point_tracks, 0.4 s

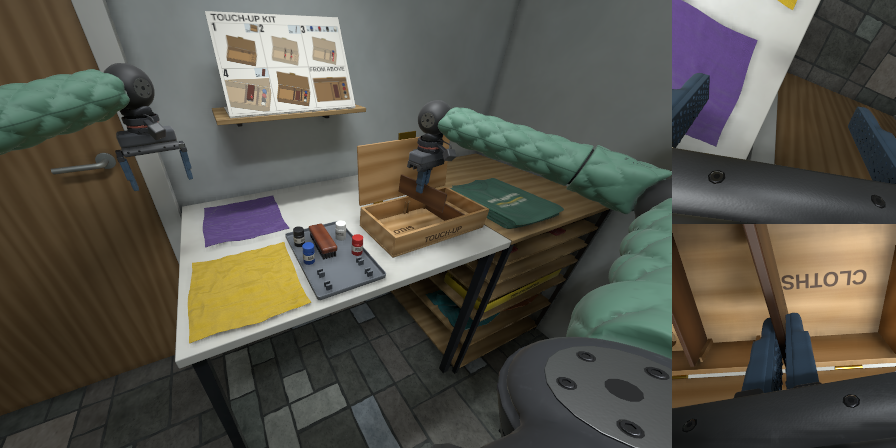R 266 -111 845, 0 84 54, -82 31 -48, 5. L -435 -112 682, 0 84 54, -82 31 -49, 110. Base. Head -35 32. Camera 522, 0 -84 -54
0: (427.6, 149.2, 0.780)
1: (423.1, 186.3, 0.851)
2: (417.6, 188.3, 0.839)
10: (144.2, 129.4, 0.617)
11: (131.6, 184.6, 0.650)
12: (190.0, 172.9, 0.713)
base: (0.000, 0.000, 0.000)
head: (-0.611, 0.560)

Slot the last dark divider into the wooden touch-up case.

0: (435.1, 153.7, 0.812)
1: (429.8, 189.3, 0.881)
2: (424.9, 190.5, 0.874)
10: (144.3, 129.4, 0.617)
11: (131.6, 184.6, 0.650)
12: (190.1, 172.9, 0.713)
head: (-0.609, 0.560)
